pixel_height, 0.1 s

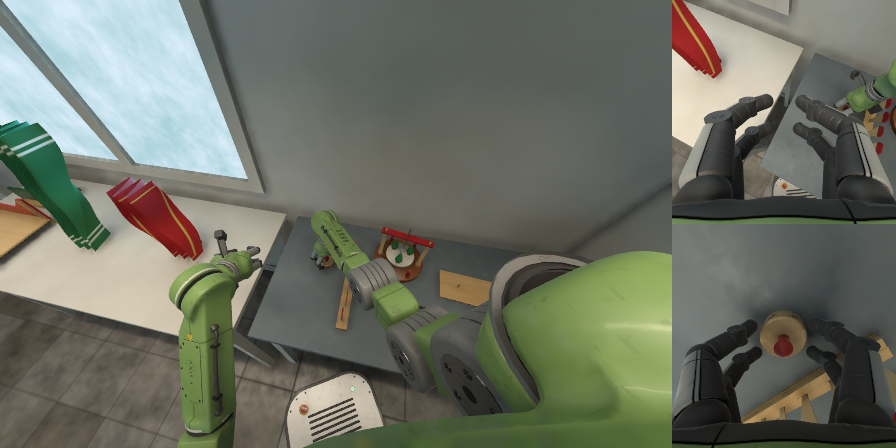R -37 837 484, 0 100 0, 82 0 57, 56, tips 18 -37 146, 18 35 146, -18 35 146, -18 -36 147. L -256 537 320, -15 71 69, 98 0 22, 24, tips 19 20 147, 18 -20 147, -18 -20 146, -18 20 146. Base. Camera 866, 0 78 63, 100 0 0

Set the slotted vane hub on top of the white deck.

R326259026500500500502t500499500i500503500m500503500r500498500 L242256329500500500501i500500500m500500500r500500500 B500500500
